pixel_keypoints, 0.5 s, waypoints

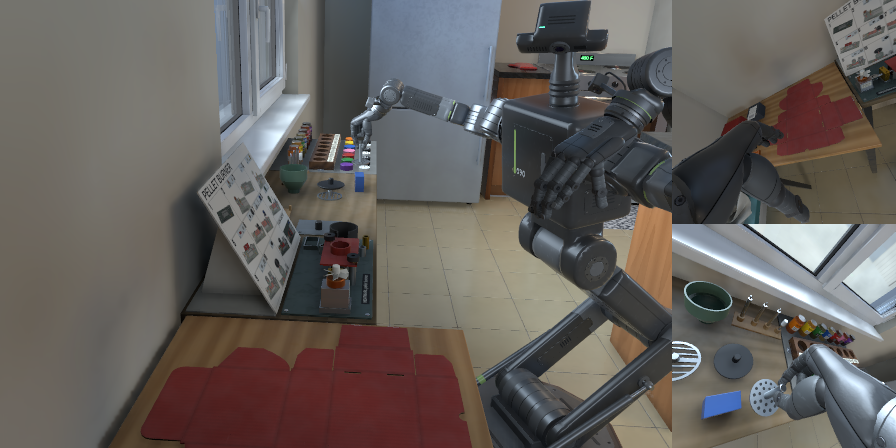R 86 -271 2066, -3 93 36, -80 -23 55, 0, tips 15 36 124, 16 58 125, 6 45 63, -10 41 57, -22 42 51. L 359 -31 918, -2 93 36, 96 -8 27, 96, tips 15 12 123, 21 -106 124, 4 -106 125, -13 -107 122, -28 -104 102. Base. Camera 630, 2 -93 -36

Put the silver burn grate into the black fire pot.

R523328435524385436518383436t501512496i502489496m500500500r500502499l500500500 L744354499762465500698473500 B500500500
